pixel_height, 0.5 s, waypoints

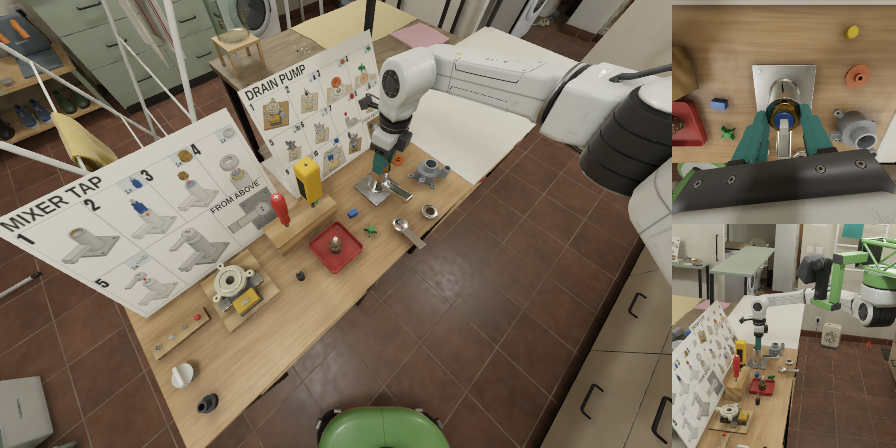R 127 466 421, 0 100 0, 61 0 79, 41. Base. Head 0 63. Camera 575, 0 89 45, 100 0 0

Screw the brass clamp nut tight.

R382162109500377500500 B500500500 E500499
